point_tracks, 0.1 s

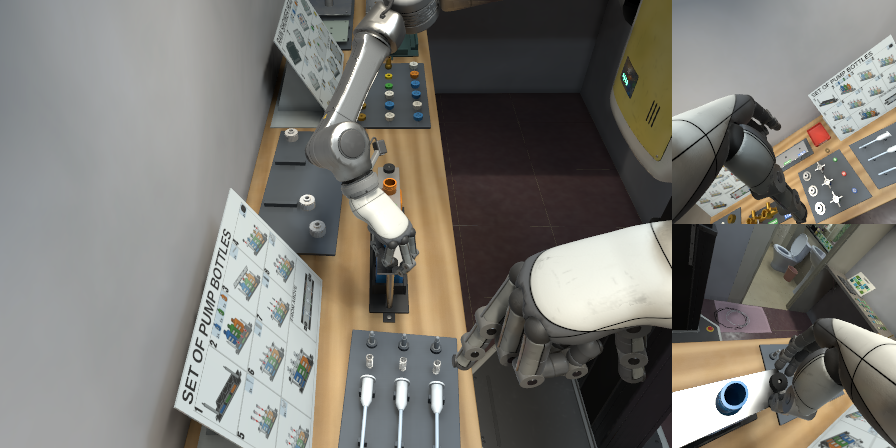R 101 63 1015, 3 72 70, 67 51 -55, 33, tips 14 25 134, 26 74 136, 7 74 135, -11 45 64. L 159 101 418, 4 71 70, 100 0 -6, 74, tips 9 10 133, 16 -112 134, 6 -47 80, -11 -44 72. Base. Camera 1760, -4 -71 -70
0: (392.7, 209.5, 0.931)
1: (379.6, 249.8, 1.029)
2: (400.4, 265.4, 1.000)
3: (0.014, 0.025, 0.134)
4: (0.026, 0.074, 0.136)
5: (0.007, 0.074, 0.135)
6: (-0.011, 0.045, 0.064)
10: (590.7, 249.2, 0.333)
11: (609.3, 357.8, 0.415)
12: (482.6, 355.9, 0.420)
13: (0.009, 0.010, 0.133)
14: (0.016, -0.112, 0.134)
15: (0.006, -0.047, 0.080)
16: (-0.011, -0.044, 0.072)
base: (0.000, 0.000, 0.000)

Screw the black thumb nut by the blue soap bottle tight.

0: (393.0, 210.1, 0.929)
1: (377.2, 254.0, 1.021)
2: (404.7, 261.7, 1.005)
3: (0.014, 0.026, 0.134)
4: (0.026, 0.075, 0.136)
6: (-0.011, 0.044, 0.070)
10: (592.6, 252.0, 0.332)
11: (610.6, 360.4, 0.414)
12: (483.8, 358.3, 0.419)
14: (0.017, -0.113, 0.135)
15: (0.006, -0.047, 0.081)
